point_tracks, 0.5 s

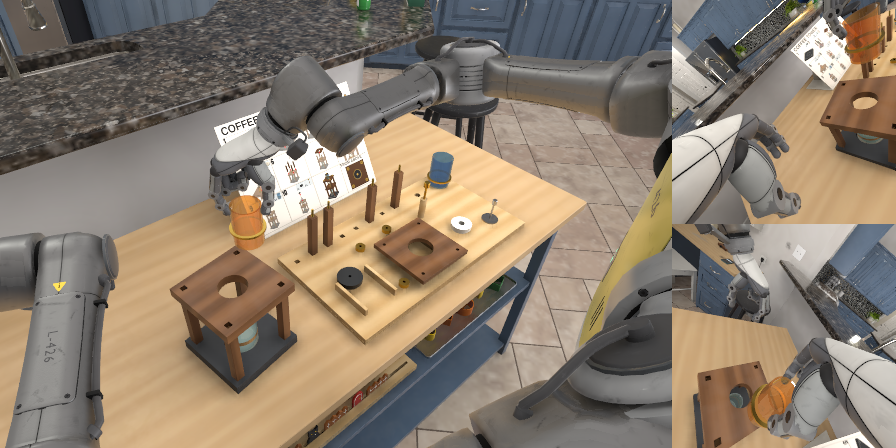R -155 -26 800, -1 76 65, -100 -3 1, 32, tips 13 15 134, 16 78 135, 7 48 68, -12 46 60. L -361 137 709, -2 76 65, 28 63 -73, 60, tips 12 -13 134, 26 -89 135, 7 -89 135, -11 -44 71. Base. Camera 836, 2 -76 -65
0: (233.3, 145.4, 0.722)
1: (257.7, 207.9, 0.800)
2: (226.7, 207.0, 0.800)
3: (0.013, 0.015, 0.134)
4: (0.016, 0.078, 0.135)
5: (0.007, 0.048, 0.068)
6: (-0.012, 0.046, 0.060)
10: (63.3, 257.4, 0.631)
11: (88.6, 336.9, 0.680)
12: (93.4, 295.6, 0.738)
13: (0.012, -0.013, 0.134)
14: (0.026, -0.089, 0.135)
15: (0.007, -0.089, 0.135)
16: (-0.011, -0.044, 0.071)
base: (0.000, 0.000, 0.000)

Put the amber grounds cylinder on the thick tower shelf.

0: (213.1, 190.2, 0.731)
1: (234.2, 247.1, 0.810)
2: (212.4, 247.4, 0.808)
3: (0.013, 0.037, 0.130)
4: (0.019, 0.057, 0.130)
10: (63.2, 257.5, 0.631)
11: (88.5, 337.1, 0.680)
12: (93.4, 295.5, 0.738)
13: (0.013, -0.012, 0.134)
14: (0.025, -0.089, 0.135)
